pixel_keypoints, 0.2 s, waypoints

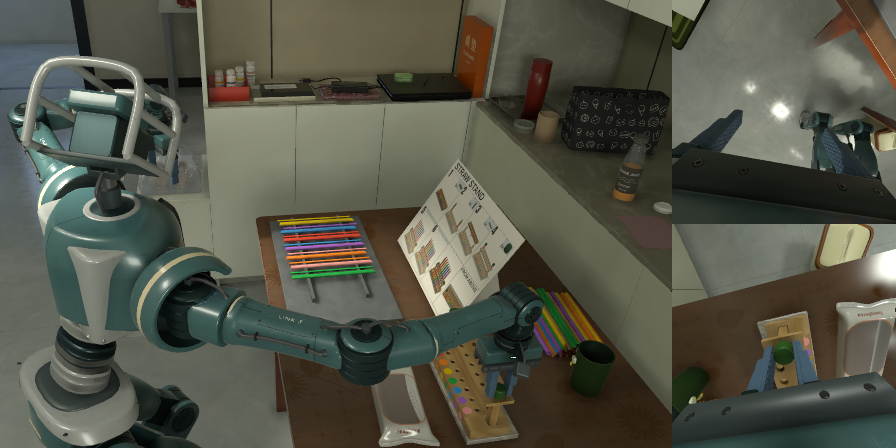R 312 317 1204, -4 85 52, -98 7 -19, 25. L -473 -144 1723, -4 85 52, 67 41 -62, 110. Base. Camera 1766, 4 -85 -52

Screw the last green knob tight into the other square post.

R672674500665743498656745502 L323360500 B500500500
